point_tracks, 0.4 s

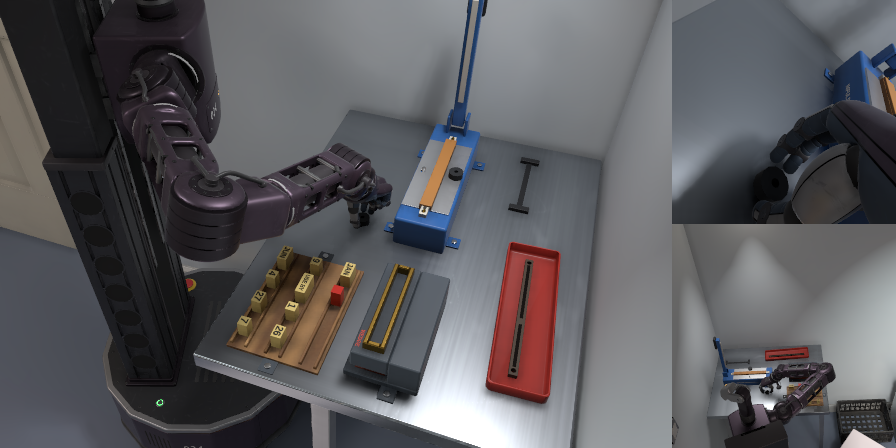R 47 -16 1123, 0 73 69, 47 -61 64, 31, tips 13 17 104, 20 61 105, 5 61 105, -9 34 56, -18 33 50. Base. Camera 778, 0 -73 -68
0: (363.5, 160.4, 1.041)
1: (354.9, 222.7, 1.107)
2: (367.5, 205.6, 1.140)
3: (0.013, 0.017, 0.104)
4: (0.020, 0.061, 0.105)
5: (0.005, 0.061, 0.105)
6: (-0.009, 0.034, 0.056)
7: (-0.018, 0.033, 0.050)
base: (0.000, 0.000, 0.000)

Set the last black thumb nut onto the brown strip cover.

0: (363.6, 162.4, 1.044)
1: (356.5, 222.5, 1.114)
2: (366.2, 209.3, 1.139)
3: (0.013, 0.023, 0.104)
4: (0.020, 0.055, 0.105)
5: (0.005, 0.056, 0.105)
6: (-0.009, 0.034, 0.055)
